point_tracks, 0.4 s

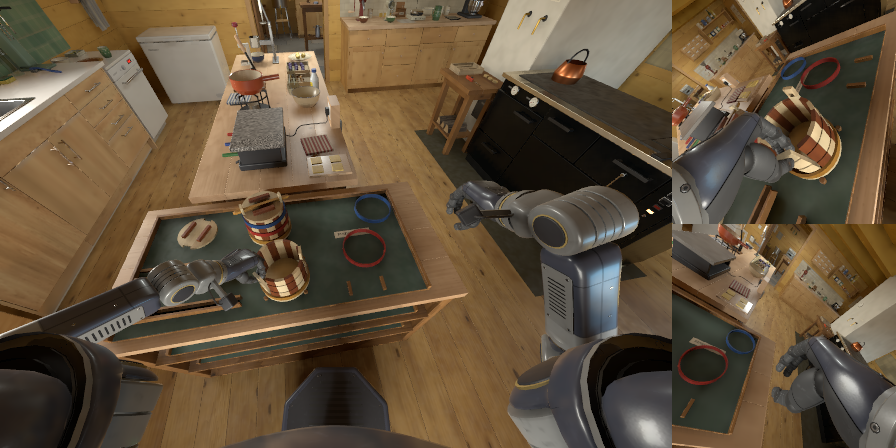R 270 -15 500, 0 44 90, 1 -90 44, 23, tips 15 28 124, 24 66 125, 7 66 125, -10 40 66, -22 39 59. L -230 153 656, 7 55 83, -53 73 -44, 4, tips 15 -36 125, 24 -55 126, 6 -57 125, -11 -42 56, -22 -42 51. Base. Head 0 52. Camera 771, 0 -62 -78
0: (489.3, 184.4, 0.393)
1: (458.1, 225.0, 0.491)
2: (453.7, 208.0, 0.510)
3: (0.015, 0.028, 0.124)
4: (0.024, 0.066, 0.125)
5: (0.007, 0.066, 0.125)
6: (-0.010, 0.040, 0.066)
7: (-0.022, 0.039, 0.059)
10: (238.8, 257.7, 0.556)
11: (253.4, 278.6, 0.651)
12: (259.1, 271.7, 0.661)
13: (0.015, -0.036, 0.125)
14: (0.024, -0.055, 0.126)
15: (0.006, -0.057, 0.125)
16: (-0.011, -0.042, 0.056)
17: (-0.022, -0.042, 0.051)
base: (0.000, 0.000, 0.000)
head: (0.002, 0.900)

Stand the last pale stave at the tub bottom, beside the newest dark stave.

0: (489.2, 184.5, 0.392)
1: (458.0, 225.0, 0.491)
2: (453.6, 208.1, 0.510)
6: (-0.010, 0.041, 0.065)
10: (245.5, 256.9, 0.571)
11: (257.2, 278.7, 0.662)
12: (261.7, 273.2, 0.672)
13: (0.016, -0.050, 0.120)
14: (0.022, -0.046, 0.123)
15: (0.006, -0.051, 0.122)
16: (-0.011, -0.043, 0.056)
17: (-0.021, -0.041, 0.052)
